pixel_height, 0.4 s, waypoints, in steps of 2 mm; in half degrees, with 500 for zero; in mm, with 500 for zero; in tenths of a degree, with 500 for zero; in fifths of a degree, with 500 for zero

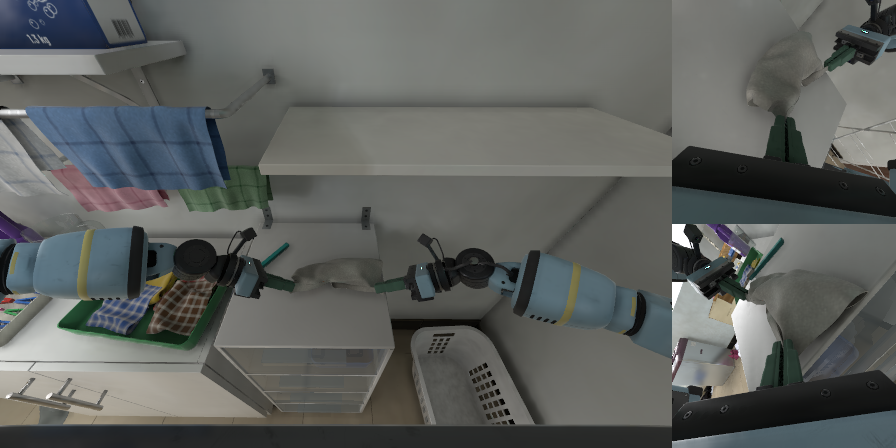R 109 488 296, -88 47 7, 37 57 73, 2. L -115 478 295, 78 61 11, 45 -44 -78, 2. Base. Head 0 43. Camera 1396, 0 68 73, 100 0 0

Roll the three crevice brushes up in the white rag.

R380291453524487498503 L289286461519516503498 B500500500 E499500
